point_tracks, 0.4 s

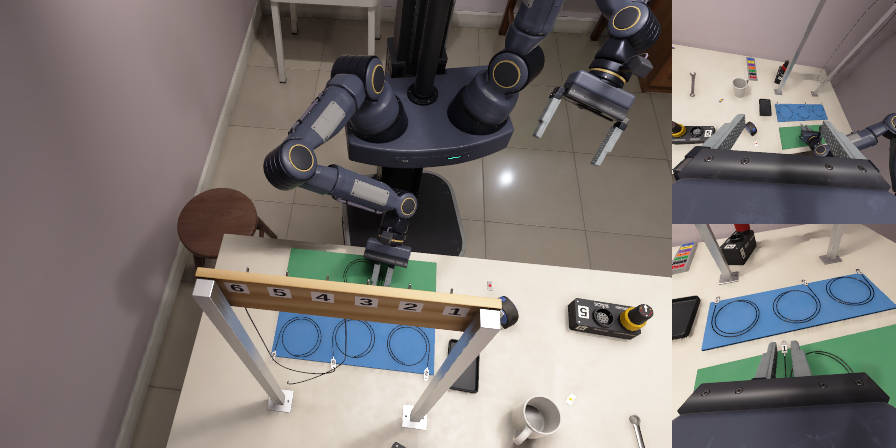R 110 165 1228, -21 97 14, -96 -23 16, 19. L 429 -145 889, -42 89 19, -91 -42 -3, 110. Base. Camera 1957, -3 -50 -87
0: (388.7, 242.4, 1.212)
1: (385.6, 289.7, 1.225)
2: (370.6, 285.8, 1.231)
10: (601.9, 83.0, 0.866)
11: (536.2, 129.4, 0.887)
12: (599.1, 159.5, 0.891)
base: (0.000, 0.000, 0.000)

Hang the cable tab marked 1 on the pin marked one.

0: (386.1, 255.4, 1.220)
1: (382.9, 302.2, 1.233)
2: (368.0, 298.2, 1.240)
10: (601.9, 83.1, 0.866)
11: (536.2, 129.5, 0.887)
12: (599.1, 159.6, 0.891)
